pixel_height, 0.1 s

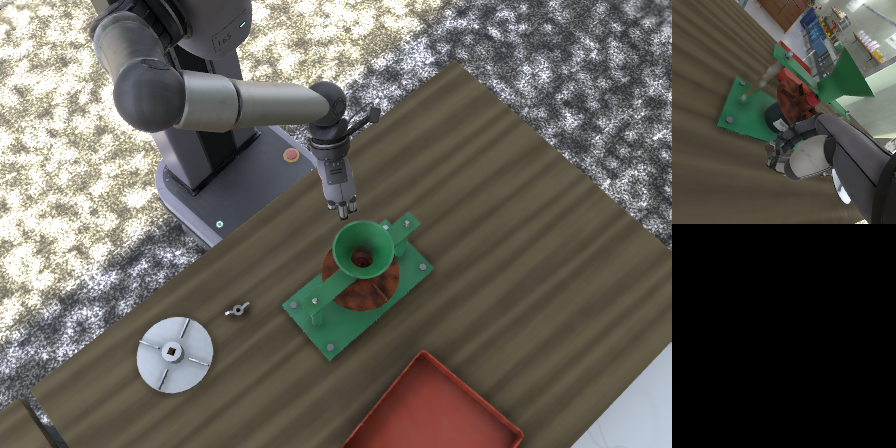R 16 1047 463, 1 100 0, 19 0 -98, 11, tips 12 27 104, 20 51 105, 5 51 105, -8 36 47. Base. Camera 1139, 0 93 37, 100 0 0

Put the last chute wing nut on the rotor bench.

R321213047500500500489t501510497i499494499m500495498r500500500 B500500500
